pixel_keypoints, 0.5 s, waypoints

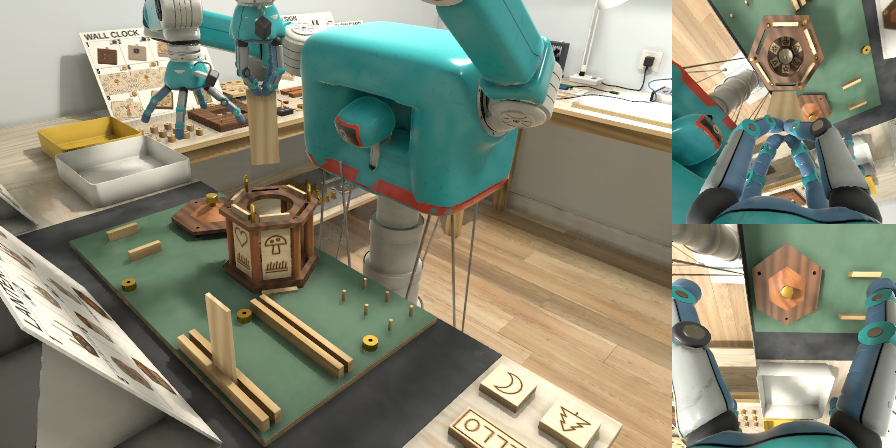R -282 -196 1011, -2 87 49, -100 -2 0, 126, tips 0 -94 108, 94 0 109, 0 92 111, -94 0 109. L -121 -220 827, -1 86 51, -52 43 -74, 6, tips 0 9 122, 9 0 122, 0 -10 122, -9 0 122. Base. Camera 524, 2 -88 -48

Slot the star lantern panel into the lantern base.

R350257499t500500500i500500499m500502498r500500500 L425285565424393562431387556t500487492i477500484m500522485r522500484 B500500500
